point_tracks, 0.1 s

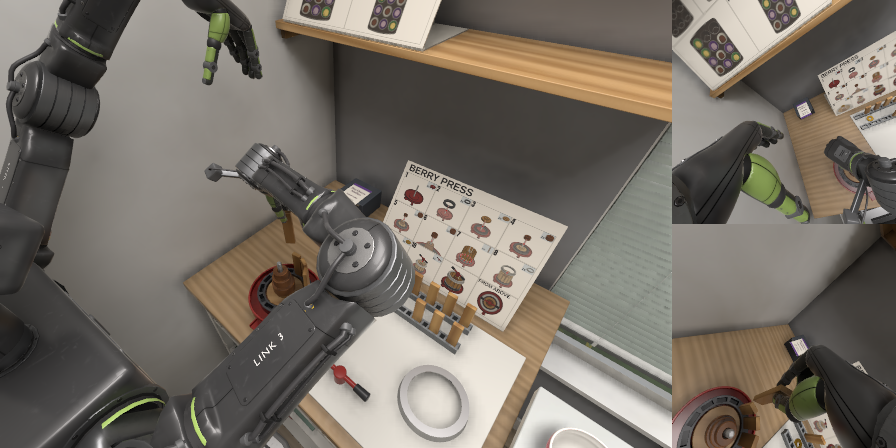R -120 -23 774, 5 74 67, 13 -67 73, 0, tips 15 34 124, 17 54 125, 7 45 63, -11 43 56, -22 42 51. L -183 -268 595, -8 85 53, -50 42 -76, 96, tips 15 12 123, 21 -106 124, 4 -106 125, -13 -107 122, -28 -104 102. Base. Camera 1651, -2 -72 -69
0: (274.9, 169.5, 0.694)
1: (282.7, 215.9, 0.767)
2: (284.9, 210.2, 0.782)
3: (0.015, 0.034, 0.124)
4: (0.017, 0.054, 0.125)
5: (0.007, 0.045, 0.063)
6: (-0.011, 0.043, 0.056)
7: (-0.022, 0.042, 0.051)
10: (226.6, -7.5, 0.531)
11: (207.2, 76.5, 0.551)
12: (254.8, 71.1, 0.639)
13: (0.015, 0.012, 0.123)
14: (0.021, -0.106, 0.124)
15: (0.004, -0.106, 0.125)
16: (-0.013, -0.107, 0.122)
17: (-0.028, -0.104, 0.102)
base: (0.000, 0.000, 0.000)

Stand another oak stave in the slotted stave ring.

0: (268.5, 181.2, 0.725)
1: (276.7, 224.9, 0.797)
2: (278.4, 219.4, 0.812)
3: (0.016, 0.045, 0.121)
4: (0.018, 0.045, 0.122)
5: (0.007, 0.045, 0.062)
6: (-0.011, 0.044, 0.055)
7: (-0.022, 0.041, 0.051)
10: (226.7, -7.4, 0.532)
11: (207.3, 76.5, 0.552)
12: (254.8, 71.2, 0.639)
